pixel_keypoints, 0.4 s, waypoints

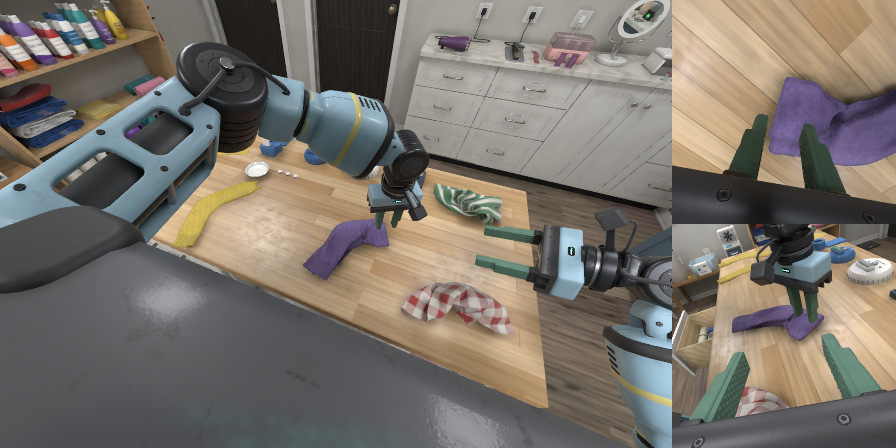R 280 40 436, -80 -18 58, 54 -65 53, 68. L 130 -2 609, 0 61 79, -99 10 -7, 31. Base. Head 22 52. Camera 1385, 0 -62 -79

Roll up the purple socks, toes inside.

R739558499 L560445501 B500500500
